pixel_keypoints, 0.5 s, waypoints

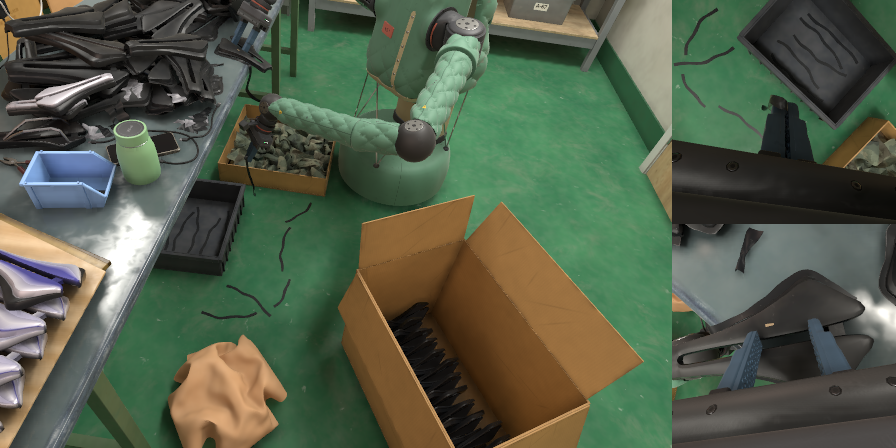R -311 -588 1507, -52 81 27, -68 -59 45, 49. L -305 -231 1612, -47 72 51, -44 -69 57, 2. Camera 1506, 9 -67 -73

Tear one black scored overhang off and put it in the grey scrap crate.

R422181501412239500397224503 L402373536378405517379408521
